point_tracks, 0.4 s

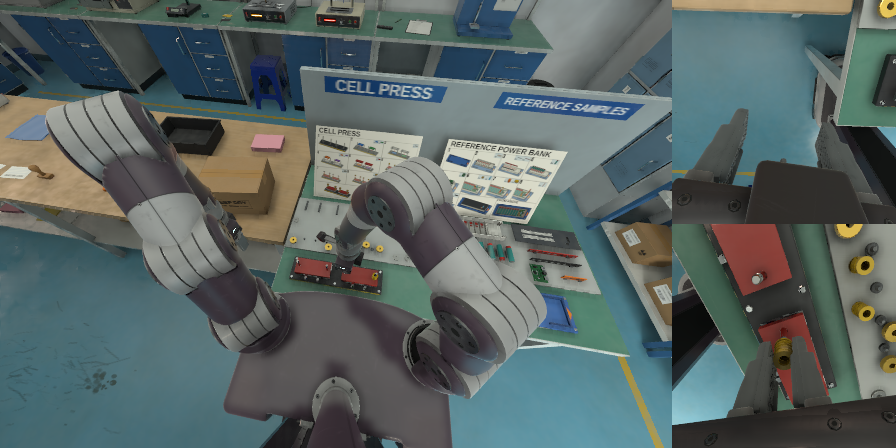R 34 142 749, 0 52 85, 32 -80 50, 18. L -330 60 725, 0 52 85, 95 28 -16, 67. Base. Camera 1640, 0 -53 -85
0: (347.0, 250.5, 0.646)
1: (343.6, 270.7, 0.739)
2: (347.0, 260.5, 0.758)
10: (216.4, 222.0, 0.623)
11: (244.7, 245.4, 0.718)
12: (221.4, 237.6, 0.732)
base: (0.000, 0.000, 0.000)

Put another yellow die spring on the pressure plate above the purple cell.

0: (346.8, 252.1, 0.656)
1: (343.6, 271.1, 0.750)
2: (346.5, 262.4, 0.766)
